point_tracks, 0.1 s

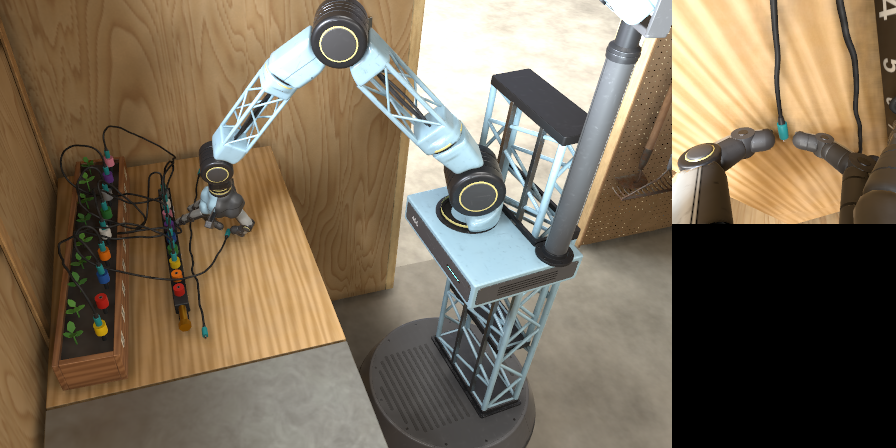R -306 16 1753, -4 60 80, -95 -26 15, 21, tips 0 -23 158, 30 131 151, 0 21 160, -30 122 159. Base. Camera 2073, 2 -75 -66
0: (221.7, 201.8, 1.657)
1: (232.9, 230.5, 1.750)
2: (219.5, 226.8, 1.756)
3: (0.000, -0.023, 0.158)
4: (0.030, 0.131, 0.151)
5: (0.000, 0.021, 0.160)
6: (-0.030, 0.122, 0.159)
base: (0.000, 0.000, 0.000)

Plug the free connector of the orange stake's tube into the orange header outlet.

0: (220.5, 207.4, 1.668)
1: (233.0, 235.6, 1.760)
2: (219.5, 232.1, 1.767)
4: (0.030, 0.123, 0.159)
5: (0.000, 0.021, 0.161)
6: (-0.030, 0.126, 0.156)
